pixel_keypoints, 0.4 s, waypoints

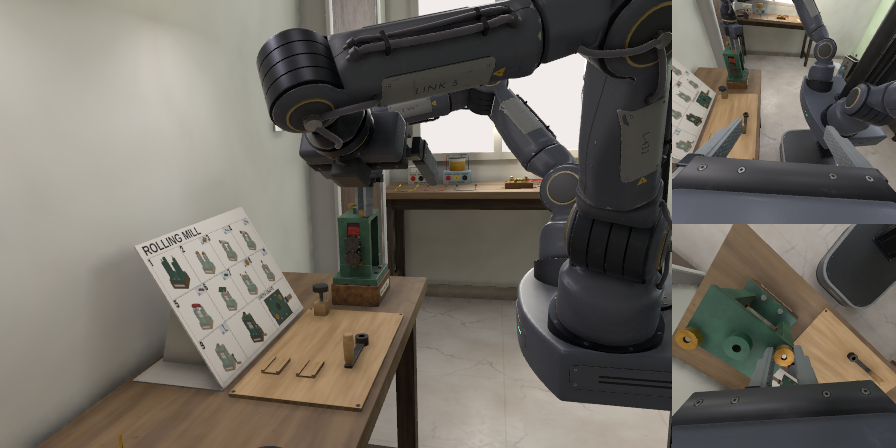R 71 -33 1318, 5 98 19, 48 14 -87, 25. L 60 -60 657, 41 29 87, 90 2 -43, 110. Base. Camera 459, -5 -98 -19

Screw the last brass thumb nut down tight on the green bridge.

R526407500521476505533480495 L509364500 B500500500
